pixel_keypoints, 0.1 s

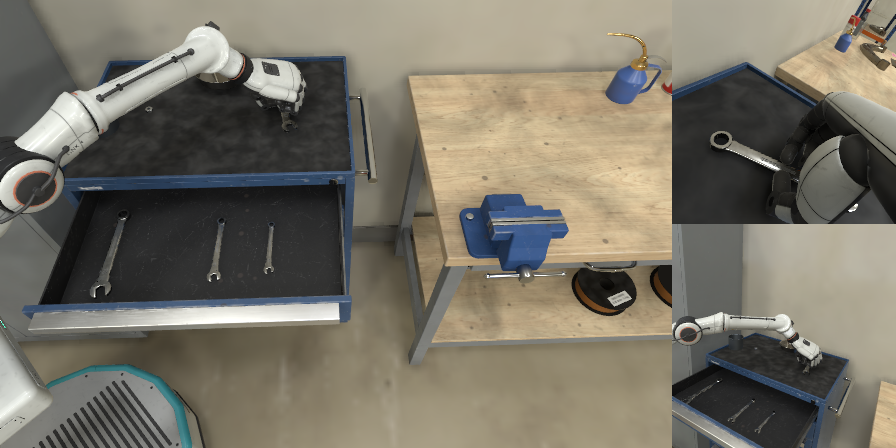R -139 -313 1133, 0 35 94, 97 -24 9, 2, tips 25 48 154, 26 81 156, 9 62 103, -14 57 92, -30 56 83. Camera 839, 0 -59 -81

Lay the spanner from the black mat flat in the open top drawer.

R441274497445321497450320497t500503499i501497499m500500495r500500496l501501496
